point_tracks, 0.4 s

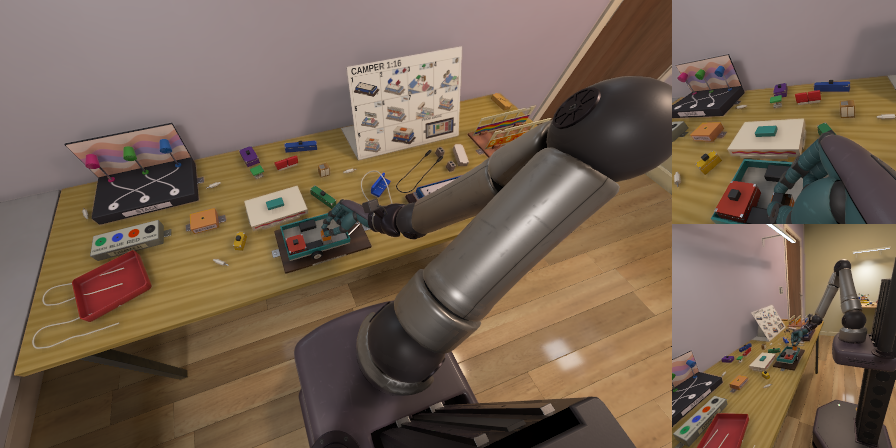R -23 13 741, -73 55 42, -29 -79 54, 1, tips 16 34 124, 16 56 126, 7 45 63, -10 43 56, -22 42 51. Base. Camera 732, 0 -55 -83
0: (360.9, 201.3, 0.691)
1: (327.2, 231.1, 0.735)
2: (325.0, 224.6, 0.746)
3: (0.016, 0.034, 0.124)
4: (0.016, 0.056, 0.126)
5: (0.007, 0.045, 0.063)
6: (-0.010, 0.043, 0.056)
7: (-0.022, 0.042, 0.051)
base: (0.000, 0.000, 0.000)

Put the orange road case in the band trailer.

0: (360.9, 203.2, 0.698)
1: (327.5, 232.5, 0.742)
2: (325.4, 226.5, 0.753)
3: (0.018, 0.046, 0.121)
4: (0.018, 0.045, 0.122)
6: (-0.011, 0.042, 0.057)
